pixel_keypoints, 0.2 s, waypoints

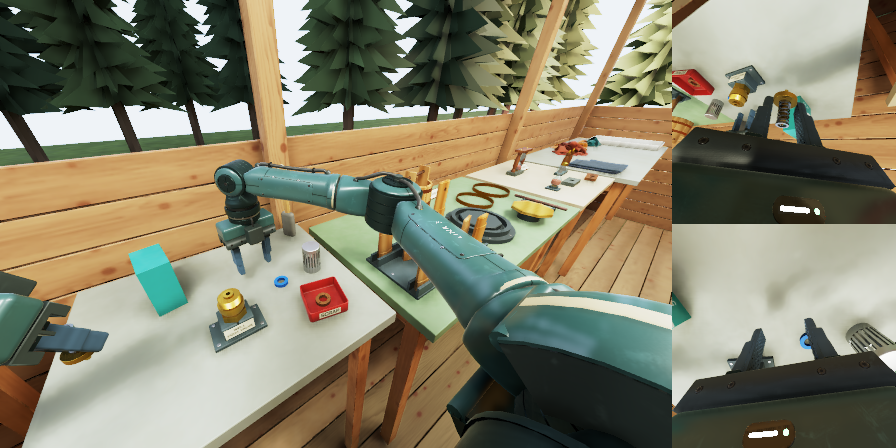R -195 92 553, 0 87 49, 73 -34 60, 56. L -297 133 262, 0 52 85, -100 0 0, 30. Base. Camera 1202, 0 -87 -50

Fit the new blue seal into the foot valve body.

R420492489412566501443551481 L107651500220673500260673501 B500500500
